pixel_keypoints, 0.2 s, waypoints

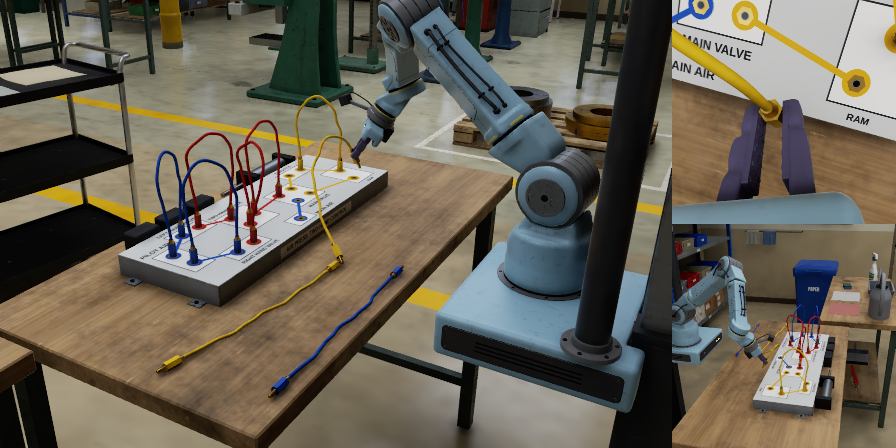R 49 -172 1686, -54 74 39, 8 -41 91, 14. Base. Camera 685, 1 -91 -42

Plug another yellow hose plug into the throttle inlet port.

R532333511499388518500384510 B500500500
